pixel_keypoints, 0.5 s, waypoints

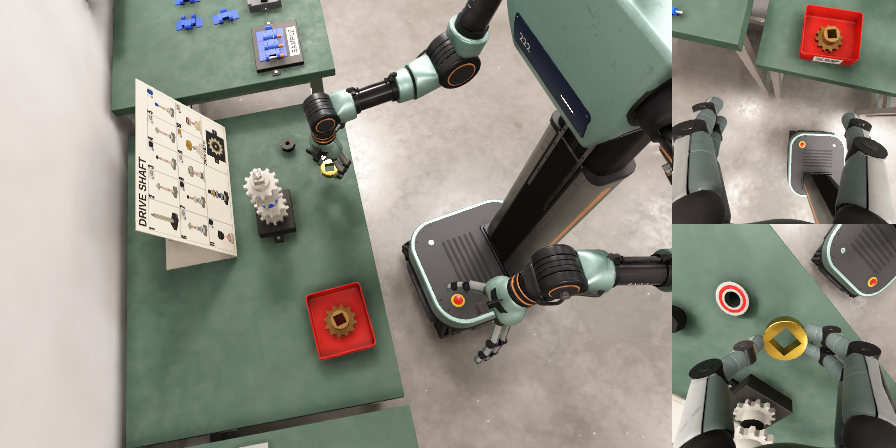R -19 -156 1259, 7 39 92, 84 47 -26, 42, tips 0 -30 145, 12 30 146, -12 30 147. L 265 195 933, -41 50 76, -32 -86 39, 126, tips 0 75 145, 12 -74 147, -12 -74 147. Base. Camera 1155, -7 -39 -92

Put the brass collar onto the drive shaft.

R441349334443389349460400351t500511497i500492498m500492498 L671609500 B500500500
